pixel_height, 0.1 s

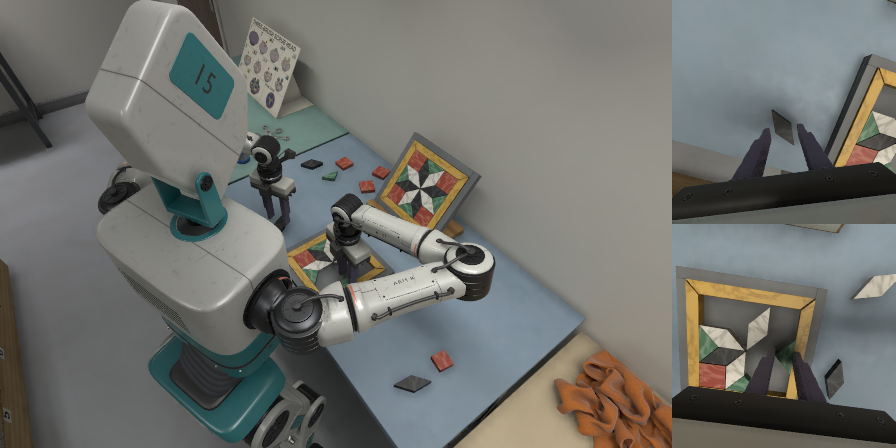R 13 889 616, 0 100 0, 57 0 -82, 33. L -198 880 833, 0 100 0, 87 0 -49, 48. Camera 927, -2 74 67, 100 2 0

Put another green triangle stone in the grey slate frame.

R347275038500500500510 L278218041
